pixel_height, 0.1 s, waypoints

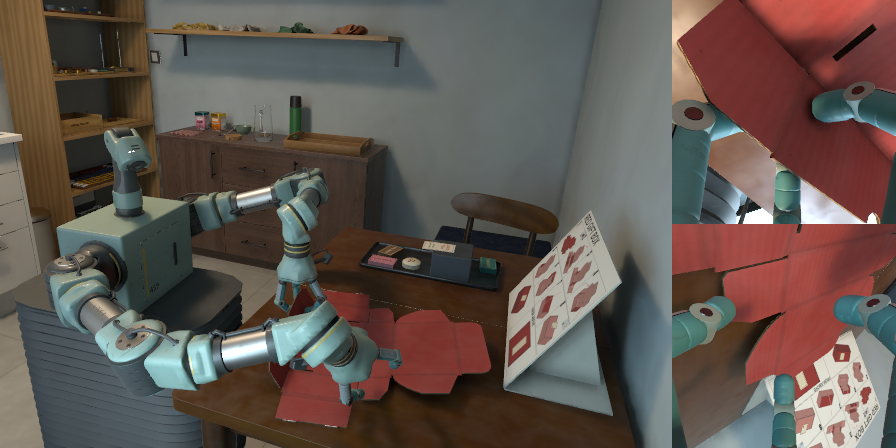R 79 554 758, 37 69 62, 36 -72 59, 76, tips 0 -45 146, 40 23 147, -40 23 146. L -72 601 1038, 0 100 0, 93 0 -37, 12, tips 0 29 133, 6 1 130, -7 0 130. Base. Camera 620, 1 34 94, 100 -4 0

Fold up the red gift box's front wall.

R368368066499499500501t500500500i500500500m500500500 L296310020498496495488t500499500i496500499m504500499 B500500500
